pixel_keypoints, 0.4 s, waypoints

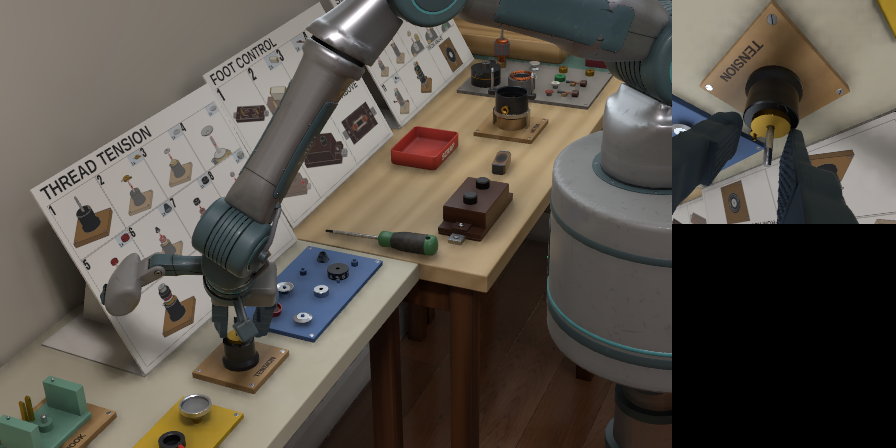R -150 139 1553, -11 49 86, -99 -2 -11, 35. Camera 915, -5 -88 -47

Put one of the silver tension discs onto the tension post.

R391564491408625492369624492
